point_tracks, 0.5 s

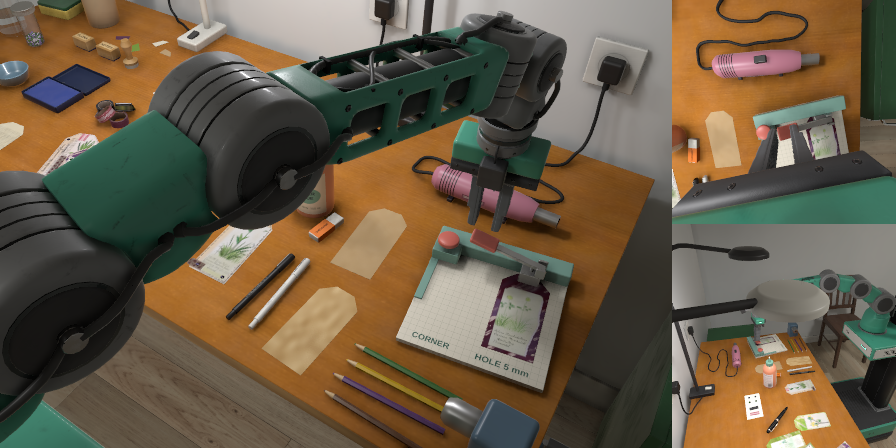R 211 -10 857, 5 64 76, 91 29 -30, 22. Camera 1467, -2 -70 -72
0: (498.6, 153.8, 0.766)
1: (470.4, 211.8, 0.863)
2: (499.7, 220.3, 0.851)

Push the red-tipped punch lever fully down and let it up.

0: (497.9, 154.6, 0.768)
1: (477.4, 214.6, 0.862)
2: (491.4, 218.6, 0.856)
